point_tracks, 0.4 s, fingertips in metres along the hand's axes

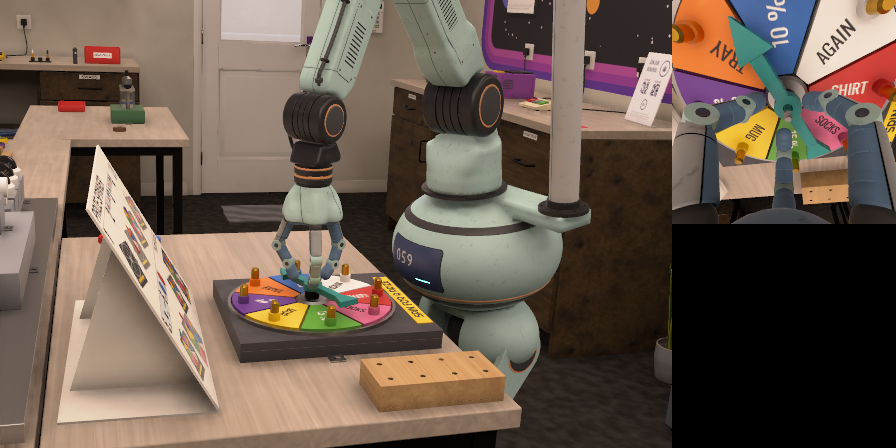R -41 80 1325, -3 96 27, 93 13 -34, 41, tips 0 -29 146, 25 14 146, -24 14 146. Base. Camera 500, 5 -97 -26
0: (311.6, 200.5, 1.293)
1: (292.1, 270.5, 1.336)
2: (327.5, 276.2, 1.315)
3 thumb: (0.000, -0.029, 0.146)
4 index: (0.025, 0.014, 0.146)
5 middle: (-0.024, 0.014, 0.146)
base: (0.000, 0.000, 0.000)

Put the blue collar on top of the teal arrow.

0: (286.4, 170.3, 1.336)
1: (268.3, 238.6, 1.381)
2: (302.1, 244.5, 1.356)
3 thumb: (0.000, -0.030, 0.147)
4 index: (0.026, 0.015, 0.146)
5 middle: (-0.026, 0.015, 0.147)
